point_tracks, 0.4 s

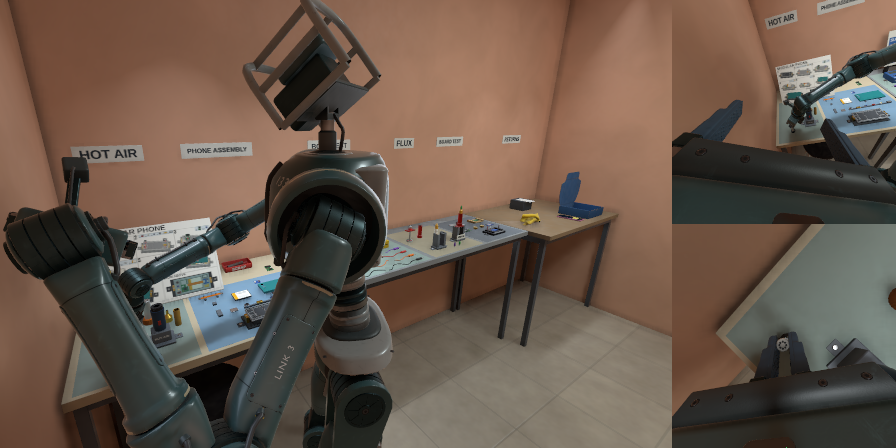R -602 325 888, -45 85 28, 4 -29 95, 14. L -388 19 502, -54 1 84, 81 29 51, 110. Base. Camera 637, 0 -96 -29
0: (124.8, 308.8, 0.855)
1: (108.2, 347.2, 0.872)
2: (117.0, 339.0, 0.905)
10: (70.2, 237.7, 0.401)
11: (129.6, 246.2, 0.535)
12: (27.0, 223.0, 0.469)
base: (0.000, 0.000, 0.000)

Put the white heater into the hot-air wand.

0: (128.2, 286.1, 0.854)
1: (112.2, 324.8, 0.873)
2: (118.7, 318.9, 0.899)
10: (70.3, 237.6, 0.401)
11: (129.7, 246.2, 0.535)
12: (27.0, 223.0, 0.469)
